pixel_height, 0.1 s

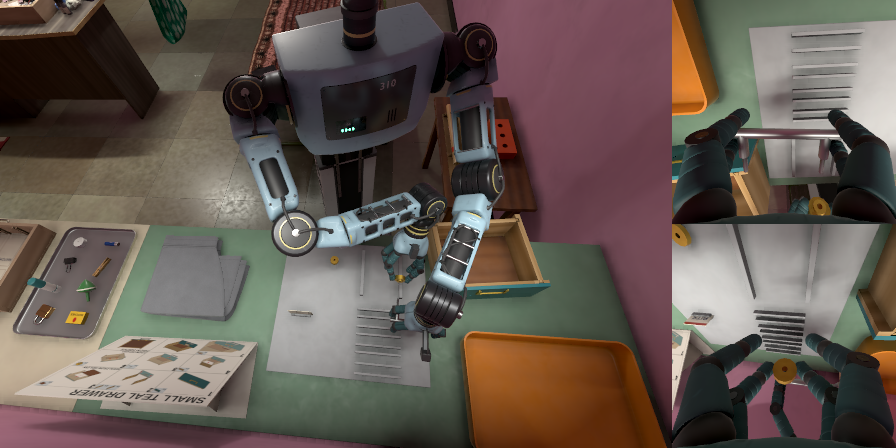R 122 775 267, -21 87 -44, 98 17 -13, 45, tips 18 -31 131, 19 30 131, -19 20 134, -19 -18 134. L 151 785 133, 0 100 0, -99 0 15, 82, tips 19 54 132, 19 -44 134, -19 -60 131, -19 60 130. Base. Camera 947, -5 88 47, 100 6 0

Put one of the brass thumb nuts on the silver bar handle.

R399271172500500500499t500500499i500500500m500490498r500511497 L416323162500500500501t500500500i500500500m500505502r500495501 B517553537
